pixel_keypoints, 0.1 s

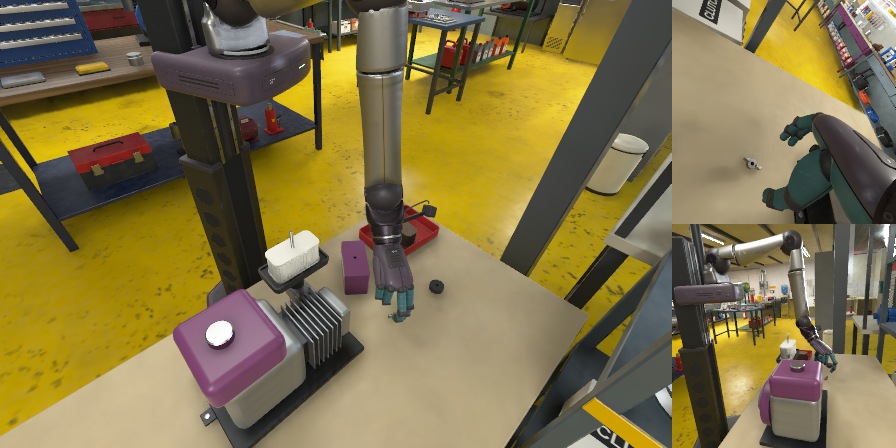R 124 165 719, -7 76 65, 25 64 -72, 69, tips 15 5 124, 23 88 125, 6 89 126, -10 40 66, -22 39 59. Base. Camera 674, 1 -75 -67

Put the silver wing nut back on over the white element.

R561574530548602526560648535t500499500i500500500m500501500r500500500l500500500 B500500500
